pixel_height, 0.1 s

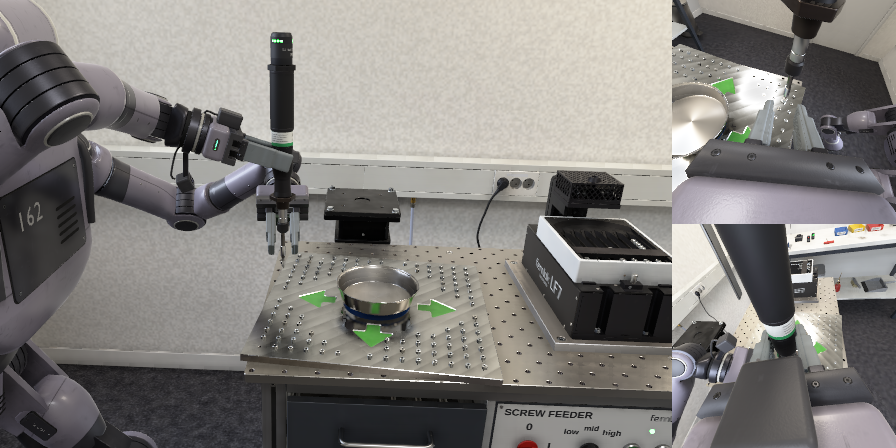R -80 237 895, 93 32 20, 21 -2 -98, 33. L -81 401 929, 8 50 -86, -100 1 -9, 30. Camera 526, 1 36 93, 100 -3 0

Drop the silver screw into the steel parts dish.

R280157291500500499490 L282253116500500500494
